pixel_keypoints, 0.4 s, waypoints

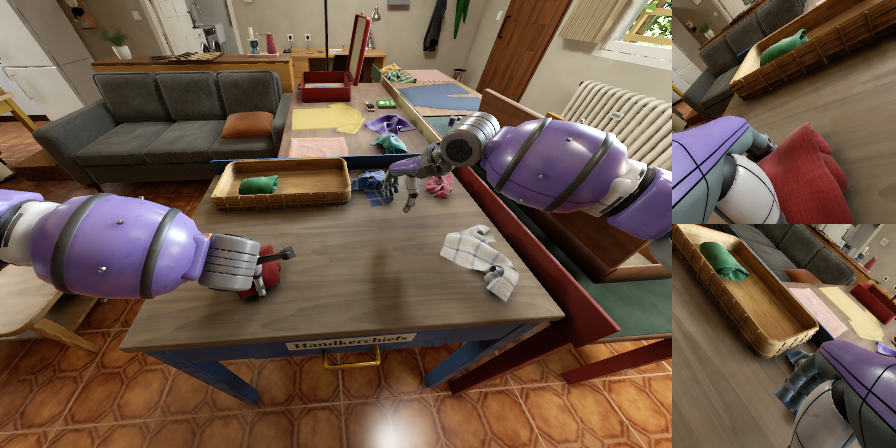R 155 -61 568, 0 71 71, -50 -62 61, 52, tips 15 13 124, 21 80 125, 4 81 125, -13 81 121. L -190 114 521, -2 68 73, 50 64 -58, 94, tips 15 8 124, 21 -101 126, 4 -101 126, -13 -101 122. Base. Head -5 45. Camera 1267, 0 -71 -71

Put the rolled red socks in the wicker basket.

R570398500570476495550451504t500500500i500500500r500500501 L403523498424593516413551483t500489500i500520500m500519500r500518500 B500500500 E500501
